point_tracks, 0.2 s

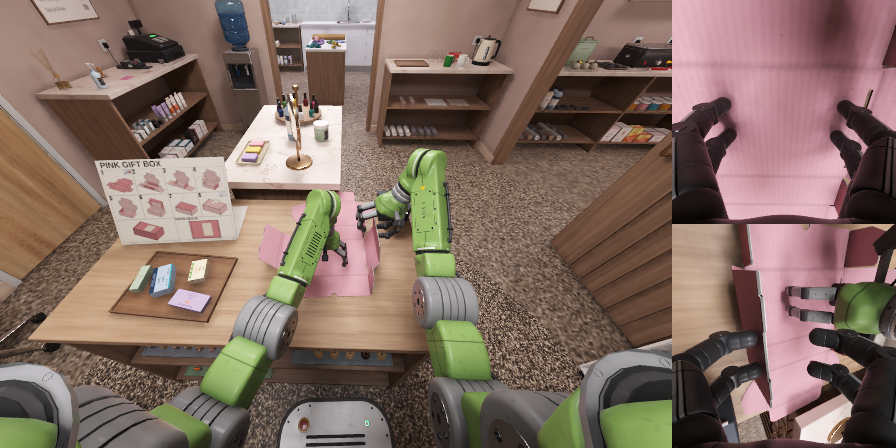R 105 19 699, -45 62 64, -89 -29 -34, 45, tips 18 -31 131, 18 30 131, -18 31 131, -18 -30 130. L -34 123 772, 0 68 73, -100 1 -1, 106, tips 18 61 147, 18 -61 147, -18 -61 146, -18 61 147. Base. Camera 662, 0 -69 -73
0: (392.1, 203.0, 0.622)
1: (377.2, 231.9, 0.710)
2: (359.6, 226.1, 0.688)
3: (0.018, -0.031, 0.131)
4: (0.018, 0.030, 0.131)
5: (-0.018, 0.031, 0.131)
6: (-0.018, -0.030, 0.130)
10: (323.9, 236.3, 0.684)
11: (306.9, 258.9, 0.771)
12: (343.4, 258.3, 0.773)
13: (0.018, 0.061, 0.147)
14: (0.018, -0.061, 0.147)
15: (-0.018, -0.061, 0.146)
16: (-0.018, 0.061, 0.147)
base: (0.000, 0.000, 0.000)

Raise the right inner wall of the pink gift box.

0: (383.1, 205.1, 0.628)
1: (369.2, 233.5, 0.716)
2: (351.6, 227.8, 0.694)
3: (0.018, -0.031, 0.130)
4: (0.018, 0.030, 0.130)
6: (-0.018, -0.029, 0.130)
10: (324.9, 239.1, 0.693)
11: (306.0, 261.1, 0.777)
12: (344.1, 260.9, 0.782)
13: (0.018, 0.061, 0.146)
14: (0.018, -0.067, 0.146)
15: (-0.018, -0.061, 0.147)
